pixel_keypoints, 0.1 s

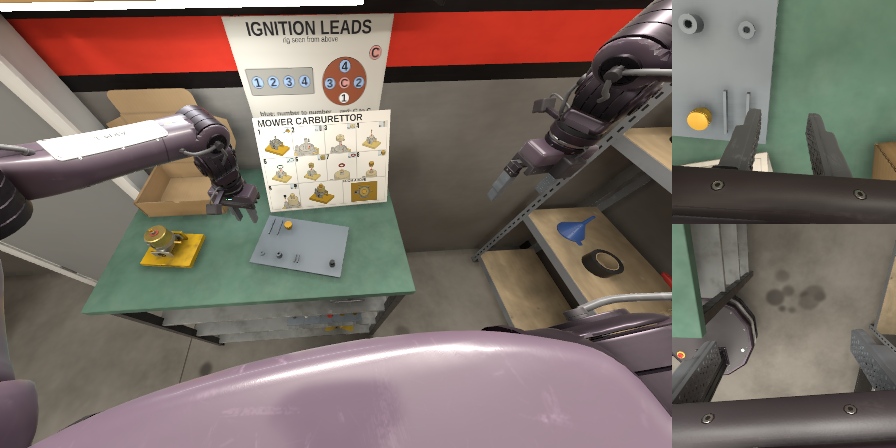R 403 -74 495, 0 57 82, 98 -15 11, 110. L -262 -20 659, 0 57 82, -99 -13 9, 37. Base. Camera 631, 0 -57 -82

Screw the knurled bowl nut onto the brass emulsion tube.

R725379500654455500706443500 L416448533419487528437490530 B500500500
